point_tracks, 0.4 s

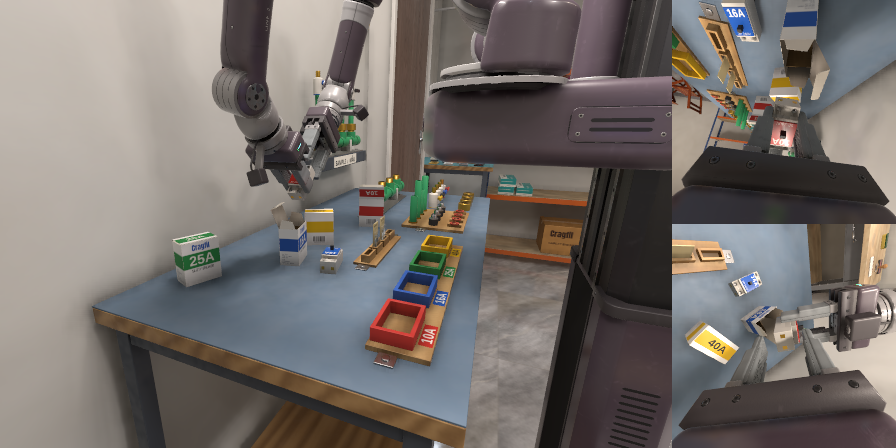R -56 -124 726, -27 86 -43, -29 -50 -82, 50. L -75 -80 693, 29 51 81, -91 -10 39, 31. Base. Camera 1121, 0 -96 -28
0: (324.4, 121.8, 0.778)
1: (313.7, 174.2, 0.755)
2: (301.9, 152.6, 0.697)
10: (270.8, 140.7, 0.596)
11: (286.4, 182.1, 0.703)
12: (308.5, 183.5, 0.683)
base: (0.000, 0.000, 0.000)

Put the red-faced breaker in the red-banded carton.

0: (323.5, 124.5, 0.773)
1: (310.1, 173.1, 0.738)
2: (303.2, 160.8, 0.705)
10: (270.7, 140.7, 0.596)
11: (287.4, 182.1, 0.702)
12: (307.3, 183.3, 0.684)
